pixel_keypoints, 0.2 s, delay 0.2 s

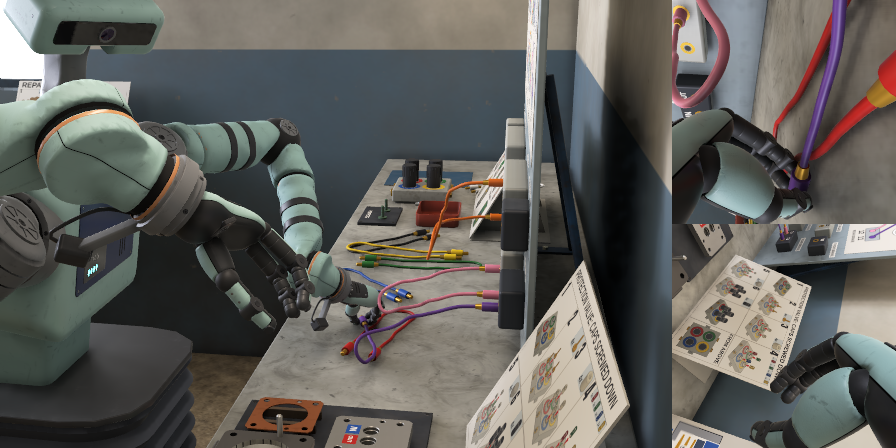R -46 70 739, 54 84 -8, 51 -25 83, 27, tips 13 20 105, 18 59 106, 4 59 106. L 53 178 1701, 1 59 81, -98 18 -12, 11, tips 12 -26 105, 18 -50 106, 4 -49 106. Base. Camera 659, -2 -96 -28

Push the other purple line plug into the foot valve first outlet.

R366444501425642498460612503t500500500i500501500 L528583499515639498539632500t501506499i500490499m500491500 B500500500
